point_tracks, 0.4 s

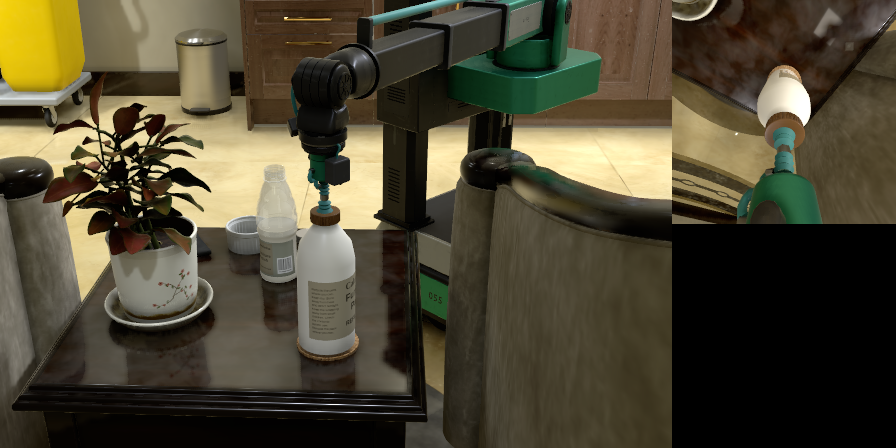R -17 -20 1242, 1 91 41, 75 -28 60, 0. Camera 1202, -2 -91 -42
0: (322.1, 132.5, 1.192)
1: (318.6, 211.3, 1.236)
2: (328.8, 207.6, 1.248)

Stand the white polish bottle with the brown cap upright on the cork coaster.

0: (321.9, 135.2, 1.194)
1: (308.2, 217.5, 1.226)
2: (338.8, 206.3, 1.262)
